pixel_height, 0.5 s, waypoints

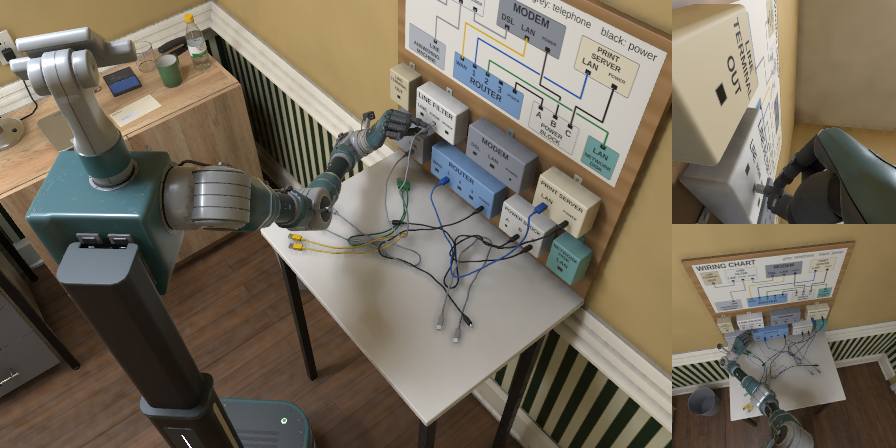R 133 993 1137, 95 -4 -32, -8 -99 -14, 0, tips 16 35 125, 17 55 126, 7 45 63, -10 43 56, -22 42 51. Base. Camera 1248, -6 76 65, 100 8 0

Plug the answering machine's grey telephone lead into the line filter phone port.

R421126256t502513496i502487495m500500500r500500500l501499500 B500500500
